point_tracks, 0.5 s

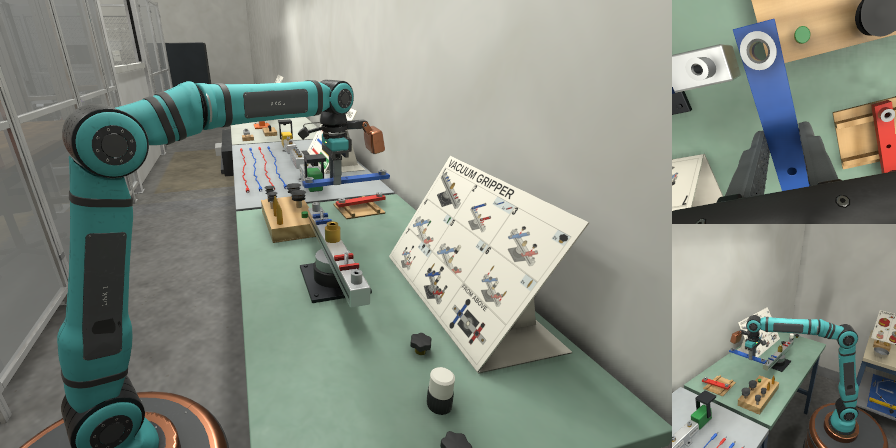R -2 -130 1120, 2 91 42, -28 -40 88, 30. Camera 513, -2 -91 -41
0: (333.5, 135.6, 1.070)
1: (336.8, 180.2, 1.099)
2: (332.0, 175.1, 1.142)

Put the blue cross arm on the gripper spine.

0: (311.1, 143.9, 0.949)
1: (314.0, 191.9, 0.989)
2: (312.4, 189.4, 1.007)
